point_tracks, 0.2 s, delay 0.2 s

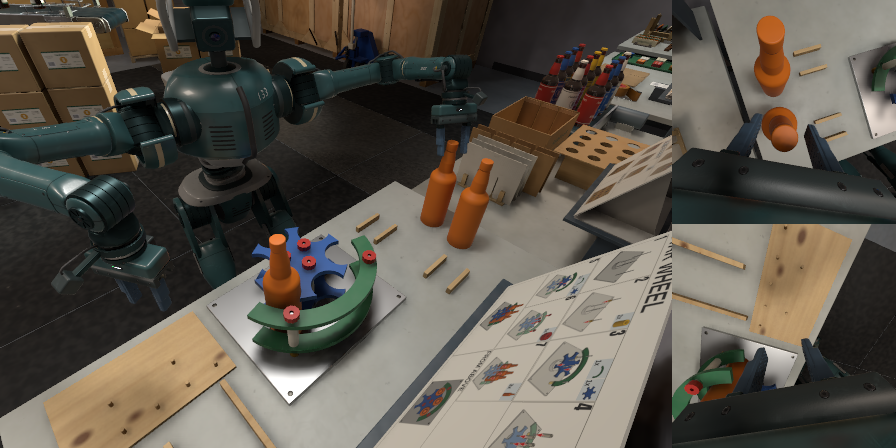R -323 129 613, -4 75 66, -97 -19 16, 48. L 321 -203 977, 6 94 33, -97 14 -21, 60. Base. Camera 724, 3 -76 -65
0: (123.9, 248.9, 0.534)
1: (165.9, 302.2, 0.607)
2: (131.1, 293.4, 0.618)
10: (453.5, 103.4, 0.937)
11: (438.2, 150.6, 0.969)
12: (464.2, 147.9, 0.985)
base: (0.000, 0.000, 0.000)

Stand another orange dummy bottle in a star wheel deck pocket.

10: (453.5, 103.3, 0.937)
11: (446.4, 149.7, 0.974)
12: (456.2, 148.7, 0.980)
